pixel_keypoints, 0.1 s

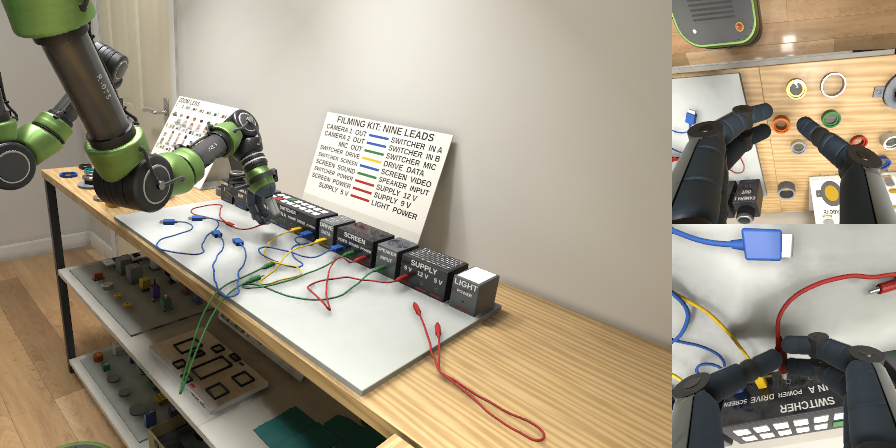R -173 -2 1182, 6 86 50, -63 -36 69, 1, tips 0 -10 127, 12 7 131, -12 8 130. L -614 -207 1290, -8 94 33, -56 -31 77, 24, tips 0 21 146, 12 -19 147, -12 -20 147. Base. Camera 447, 7 -94 -33

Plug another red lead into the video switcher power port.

R427433521435503506432502502t500511495i500482485m500489493 L270317500273383502276387497t500500500i500500499m500500500 B500500500
